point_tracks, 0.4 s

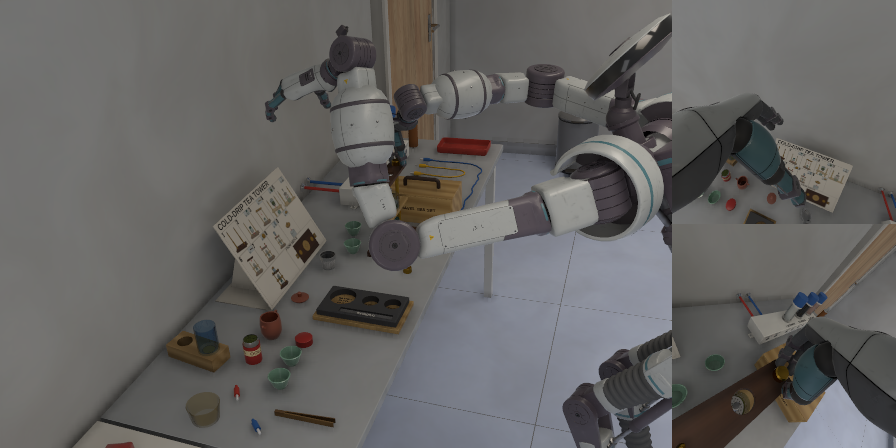R 197 -209 2307, 8 89 45, -17 -44 88, 18, tips 7 36 151, 34 77 154, 9 73 153. L -93 -298 1823, -6 40 92, 98 -17 14, 119, tips 21 14 152, 30 -130 154, 6 -130 154. Base. Camera 1189, -8 -88 -47
0: (394.3, 122.9, 2.252)
1: (397.4, 160.3, 2.290)
2: (394.5, 156.1, 2.324)
3: (0.007, 0.036, 0.151)
4: (0.034, 0.077, 0.154)
5: (0.009, 0.073, 0.153)
10: (299.4, 79.0, 1.713)
11: (325.1, 102.4, 1.832)
12: (271.6, 110.2, 1.813)
13: (0.021, 0.014, 0.152)
14: (0.030, -0.130, 0.154)
15: (0.006, -0.130, 0.154)
base: (0.000, 0.000, 0.000)

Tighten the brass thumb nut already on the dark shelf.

0: (393.4, 124.1, 2.252)
1: (393.3, 160.3, 2.300)
2: (397.0, 158.2, 2.313)
3: (0.022, 0.049, 0.149)
4: (0.033, 0.071, 0.153)
5: (0.009, 0.068, 0.151)
10: (298.6, 79.4, 1.713)
11: (324.4, 102.7, 1.832)
12: (270.9, 110.5, 1.813)
13: (0.021, 0.013, 0.152)
base: (0.000, 0.000, 0.001)
